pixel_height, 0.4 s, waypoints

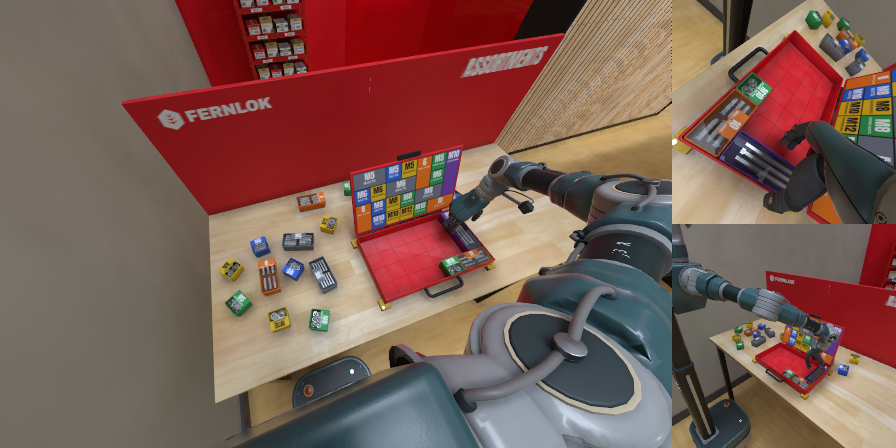R 431 636 439, 29 95 12, -90 31 -31, 74, tips 15 2 124, 24 91 125, 6 91 126, -10 40 66, -21 40 59. Base. Head -20 55. Camera 712, 0 82 57, 100 0 0

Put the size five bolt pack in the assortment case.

R421231101501524507501t501500500i500500500m500500500r500500500l500499501 B500500500
